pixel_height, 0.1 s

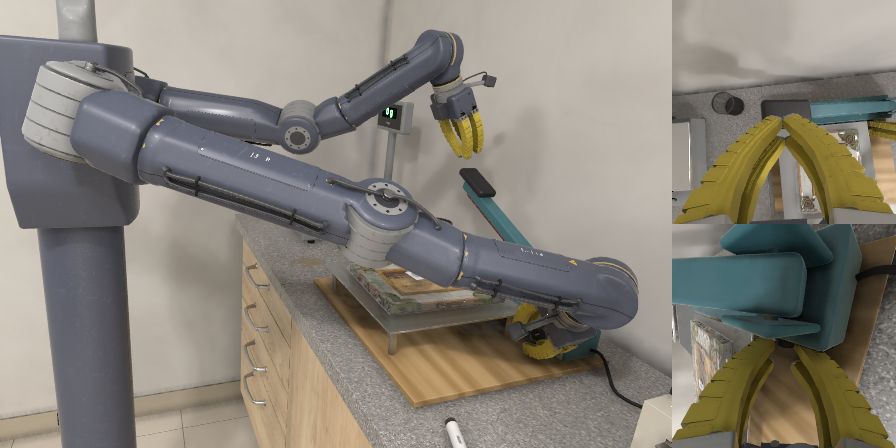R 395 438 804, -4 71 70, 27 69 -67, 24. L 317 146 1102, 46 87 18, 37 0 -93, 0. Camera 479, 2 29 96, 100 -7 0

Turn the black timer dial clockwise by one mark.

R528336037492500497499 L469152333
